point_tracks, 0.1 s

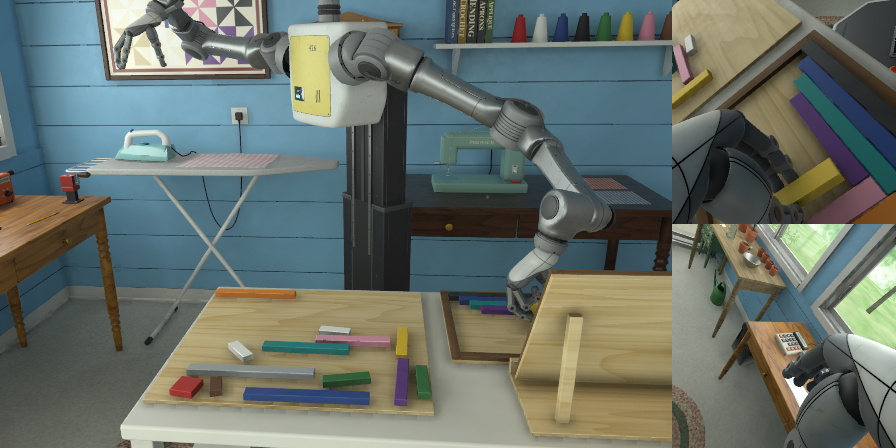R -569 -474 1651, 1 95 31, -84 18 -51, 104, tips 9 -10 133, 25 112 135, 7 113 135, -11 113 131. L 429 185 1193, 37 89 25, 92 -32 -23, 19, tips 16 -33 134, 26 -68 136, 6 -69 135, -11 -45 65. Base. Camera 604, -2 -95 -31
0: (137.2, 19.3, 1.614)
1: (163.1, 61.8, 1.683)
2: (120.5, 63.3, 1.620)
3: (0.009, -0.010, 0.133)
4: (0.025, 0.112, 0.135)
5: (0.007, 0.113, 0.135)
6: (-0.011, 0.113, 0.131)
10: (520.0, 260.3, 1.163)
11: (545.5, 307.0, 1.188)
12: (527.3, 312.2, 1.197)
13: (0.016, -0.033, 0.134)
14: (0.026, -0.068, 0.136)
15: (0.006, -0.069, 0.135)
16: (-0.011, -0.045, 0.065)
base: (0.000, 0.000, 0.000)

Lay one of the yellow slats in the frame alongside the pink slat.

0: (137.1, 19.4, 1.614)
1: (163.1, 61.9, 1.683)
2: (120.5, 63.4, 1.620)
10: (521.9, 261.7, 1.160)
11: (544.4, 308.9, 1.189)
12: (533.2, 312.4, 1.194)
13: (0.016, -0.038, 0.133)
14: (0.026, -0.066, 0.136)
15: (0.006, -0.068, 0.134)
